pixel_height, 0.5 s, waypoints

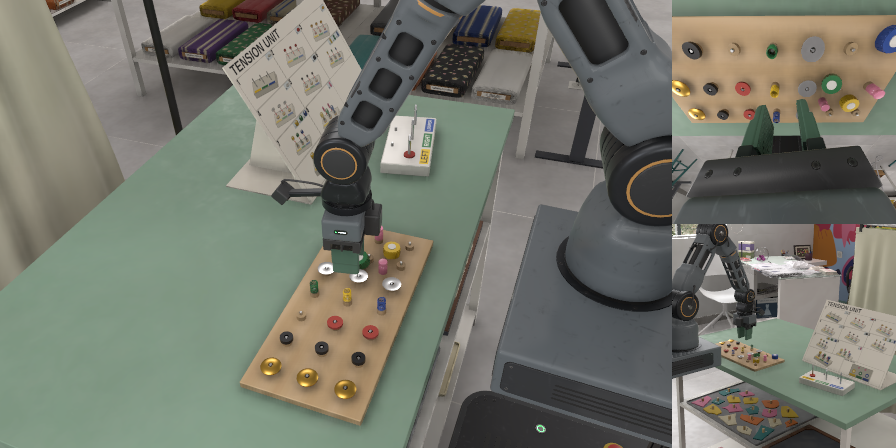R -6 601 660, 0 100 0, 19 0 98, 32. Base. Camera 701, -3 63 77, 100 4 0

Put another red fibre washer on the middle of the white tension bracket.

R334304061499500500500 B500500500
